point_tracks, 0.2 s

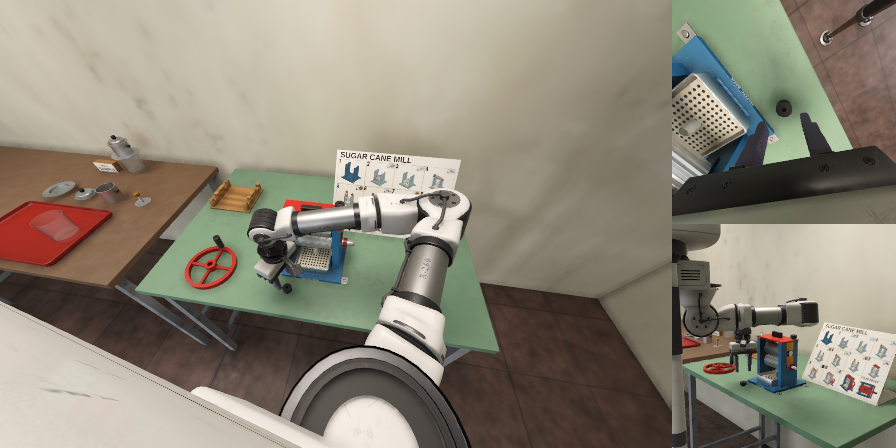R -154 158 657, 1 68 74, -48 65 -59, 45. Base. Camera 670, 0 -68 -73
0: (274.1, 253.2, 0.569)
1: (289.1, 268.3, 0.677)
2: (275.5, 285.8, 0.638)
base: (0.000, 0.000, 0.000)

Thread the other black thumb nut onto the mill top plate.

0: (274.8, 255.0, 0.575)
1: (287.6, 267.2, 0.688)
2: (278.0, 289.9, 0.638)
